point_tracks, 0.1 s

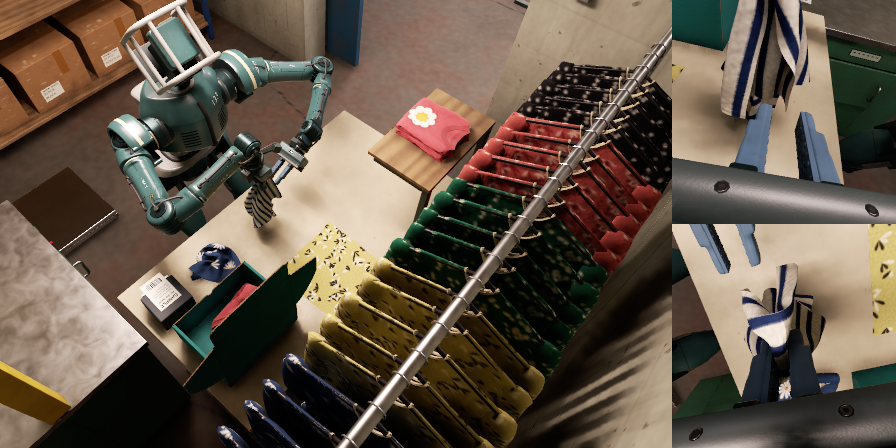R -241 -124 1588, 5 48 88, 75 56 -36, 10. L -211 -155 1690, -61 79 -2, -75 -57 34, 22. Base. Camera 1501, 3 -54 -84
0: (252.7, 162.5, 1.483)
1: (256.9, 181.9, 1.593)
2: (263.4, 186.9, 1.583)
10: (294.8, 150.1, 1.693)
11: (268.9, 174.3, 1.697)
12: (277.6, 181.0, 1.683)
base: (0.000, 0.000, 0.000)

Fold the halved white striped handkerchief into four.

0: (252.7, 162.5, 1.483)
1: (257.5, 182.3, 1.592)
2: (262.8, 186.5, 1.583)
10: (291.6, 153.5, 1.692)
11: (265.7, 177.8, 1.696)
12: (274.4, 184.5, 1.682)
